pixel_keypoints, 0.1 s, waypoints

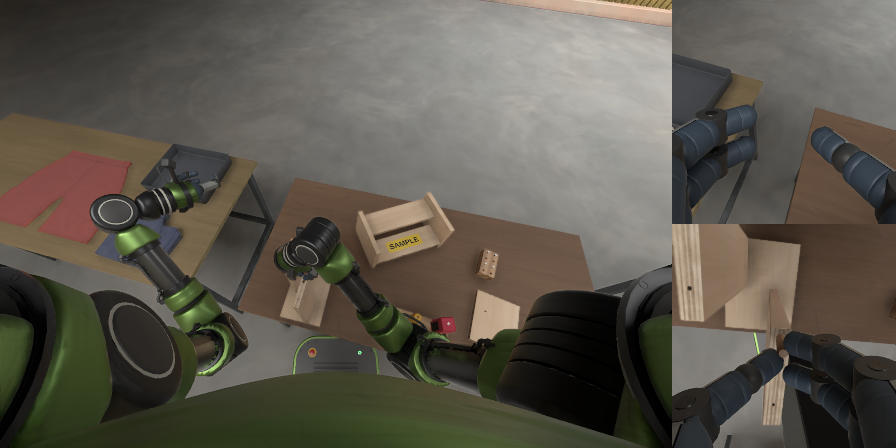R -90 136 676, 8 46 89, 100 0 -9, 0, tips 0 -9 145, 12 8 147, -12 6 146. L -370 -128 684, 0 -49 87, 100 0 0, 36, tips 0 27 145, 12 -26 147, -12 -26 147. Base. Head 0 60. Camera 1013, 0 -50 -87

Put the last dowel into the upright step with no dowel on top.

R454560480460580483467580483t500503499i500495498m500500500 L345456502380430501357430500t500501500i500500500m500500500 B500500500 E499500
